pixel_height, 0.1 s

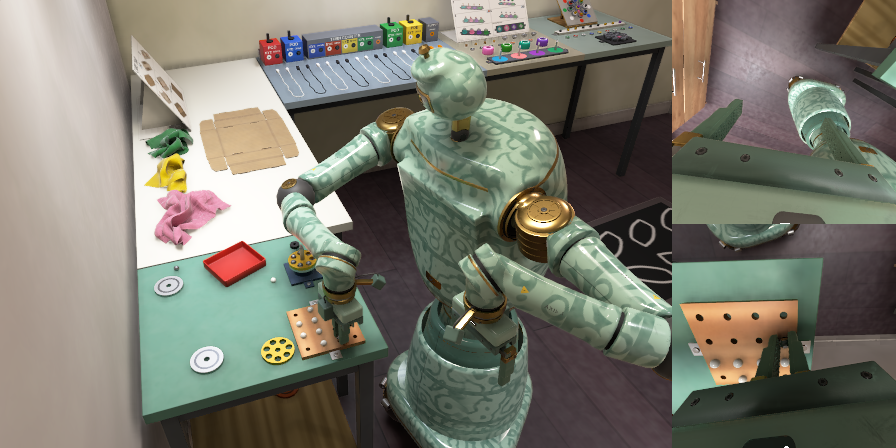R -23 897 819, -1 100 0, 49 1 -87, 13. L 232 789 662, 7 100 4, -50 0 87, 110. Base. Camera 924, -2 59 81, 100 4 0

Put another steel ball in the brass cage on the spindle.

R338320055500498500498 L479354136
